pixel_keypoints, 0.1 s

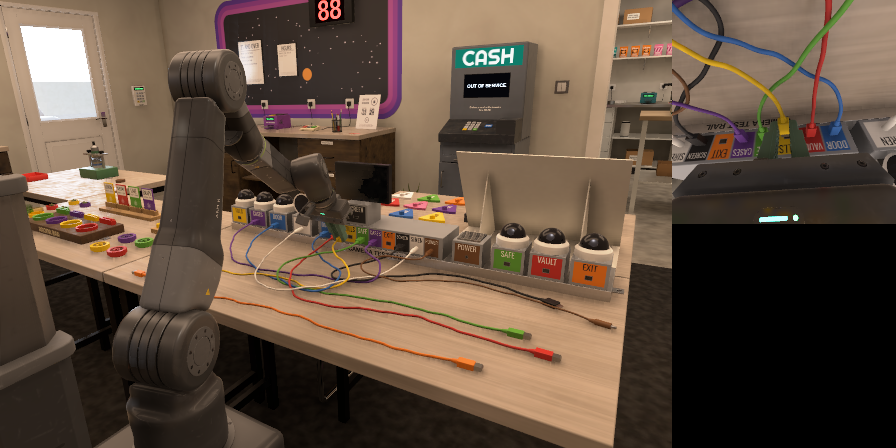R 11 31 1218, 31 69 65, -83 -13 55, 14. Base. Camera 453, -3 -96 -29

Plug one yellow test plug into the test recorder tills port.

R491471513508519516502517510 B500500500
